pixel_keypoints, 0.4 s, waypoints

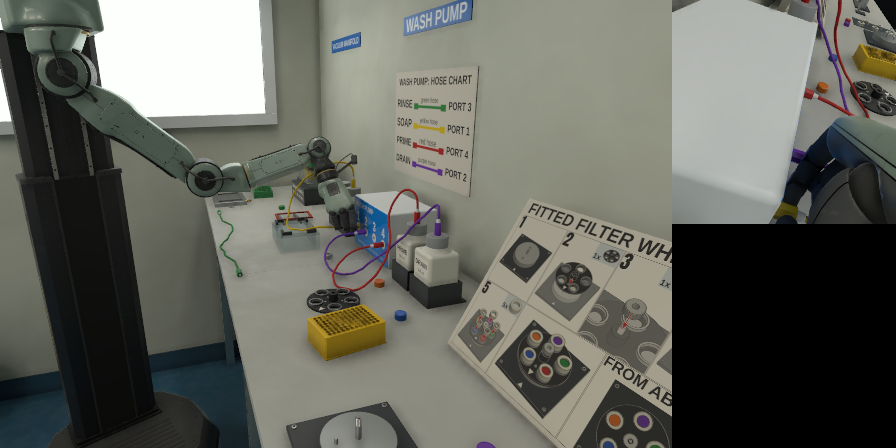R 48 21 1364, 27 86 44, 17 41 -90, 0, tips 21 42 127, 24 68 131, 8 54 76, -13 52 67. Base. Camera 458, -1 -96 -29

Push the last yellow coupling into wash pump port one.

R505456500514506503516512497t499497500i500502500m500500500r500500500 B500500500
